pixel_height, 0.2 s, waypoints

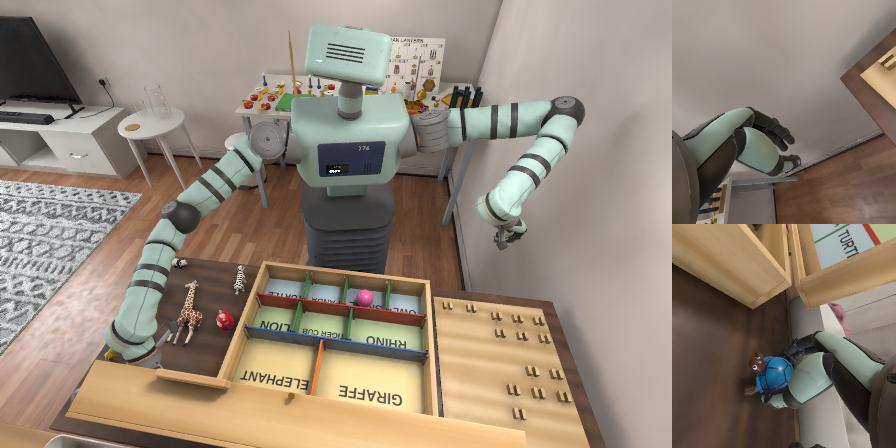R -388 782 203, -18 97 -16, 66 0 -75, 43, tips 13 10 104, 20 66 105, 6 65 105. L 453 658 578, -5 97 25, -98 0 -19, 15, tips 13 -25 104, 20 -53 105, 5 -53 105. Base. Camera 818, -1 71 70, 100 1 0

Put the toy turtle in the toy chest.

R161398071500500500485t501519497i499490499m500491497 L501238160500500500501t500500500i500499500m500500500 B500500500
